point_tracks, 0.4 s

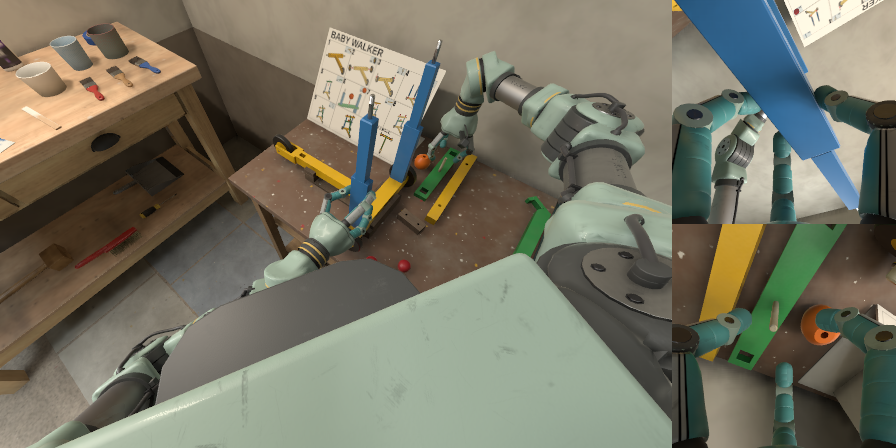R 336 -220 783, 0 51 86, -78 -53 32, 63, tips 0 -40 147, 34 20 147, -34 20 147. L 59 -54 555, 62 -68 40, -79 -53 32, 47, tips 0 37 147, 24 -16 145, -23 -16 145. Base. Camera 649, 0 -51 -86
0: (459.9, 118.4, 0.680)
1: (455.9, 158.0, 0.770)
2: (431.3, 146.1, 0.796)
3: (0.000, -0.040, 0.147)
4: (0.034, 0.020, 0.147)
5: (-0.034, 0.020, 0.147)
10: (327.3, 236.5, 0.508)
11: (349.6, 190.9, 0.566)
12: (374.4, 206.0, 0.545)
13: (0.000, 0.037, 0.147)
14: (0.024, -0.016, 0.145)
15: (-0.023, -0.016, 0.145)
base: (0.000, 0.000, 0.000)

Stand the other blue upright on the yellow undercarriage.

0: (458.8, 120.0, 0.684)
1: (455.0, 159.1, 0.775)
2: (430.6, 147.3, 0.801)
10: (327.2, 236.8, 0.509)
11: (352.1, 192.9, 0.565)
12: (371.3, 204.6, 0.549)
13: (0.000, 0.024, 0.144)
14: (0.025, -0.008, 0.145)
15: (-0.025, -0.008, 0.145)
